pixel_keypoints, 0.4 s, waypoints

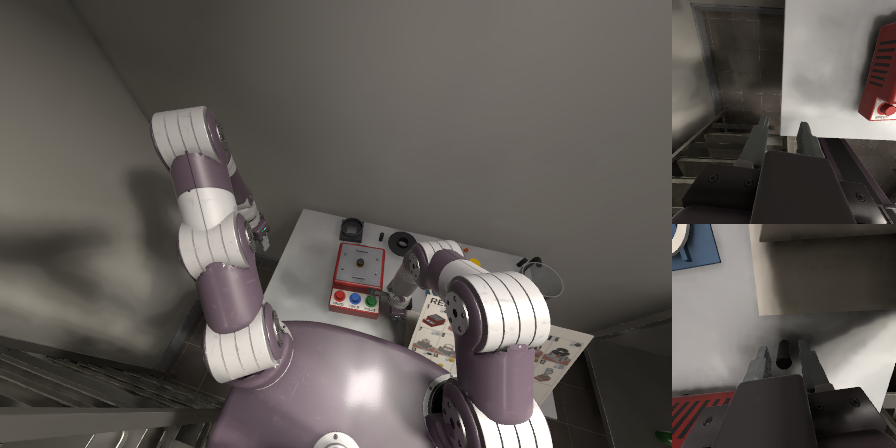R 214 318 921, 11 59 80, -13 80 -58, 40. L -252 64 834, 0 59 81, 92 32 -24, 39. Base. Camera 965, 0 -59 -81

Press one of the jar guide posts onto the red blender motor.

R560611499558625486558633512 B500500500
